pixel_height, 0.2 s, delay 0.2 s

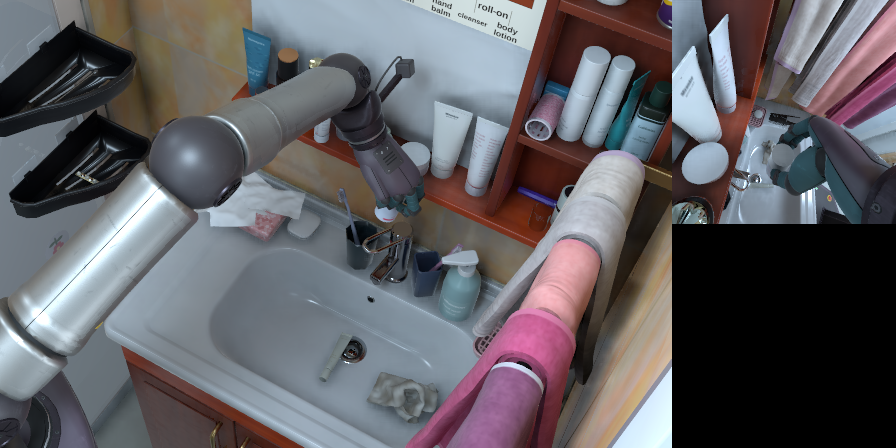R 141 1077 867, 3 97 22, 68 14 -72, 27, tips 15 24 124, 24 66 126, 6 67 125, -10 43 56, -22 42 51. Camera 1542, 3 80 60, 100 -4 0

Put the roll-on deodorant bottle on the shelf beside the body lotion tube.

R443172488507498475485t501518496i498490497m500492497r500500500l501499501
